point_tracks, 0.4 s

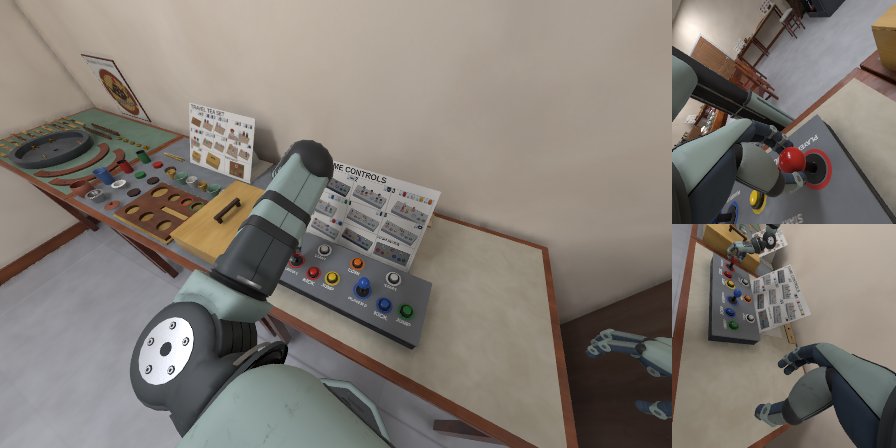R 408 219 321, 0 65 76, -24 -74 63, 53, tips 13 6 105, 20 72 105, 5 72 105, -8 34 55. L -134 89 720, 0 65 76, 22 -74 64, 30, tips 12 -17 105, 20 -60 105, 5 -60 105, -9 -37 47. Base. Head 36 49. Camera 1520, 0 -65 -76
0: (732.4, 360.3, 0.230)
1: (648.0, 408.0, 0.298)
2: (594.6, 347.9, 0.344)
3: (0.013, 0.006, 0.105)
4: (0.020, 0.072, 0.105)
5: (0.005, 0.072, 0.105)
6: (-0.008, 0.034, 0.055)
10: (287.3, 226.9, 0.629)
11: (296.0, 244.5, 0.736)
12: (290.7, 257.4, 0.704)
13: (0.012, -0.017, 0.105)
14: (0.020, -0.060, 0.105)
15: (0.005, -0.060, 0.105)
16: (-0.009, -0.037, 0.047)
base: (0.000, 0.000, 0.000)
head: (0.630, 0.858)

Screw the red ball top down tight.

0: (731.4, 359.8, 0.230)
1: (647.4, 407.6, 0.298)
2: (594.1, 347.6, 0.344)
10: (287.2, 226.8, 0.629)
11: (290.2, 244.2, 0.737)
12: (296.3, 257.6, 0.703)
13: (0.012, -0.013, 0.104)
14: (0.020, -0.064, 0.105)
15: (0.005, -0.064, 0.105)
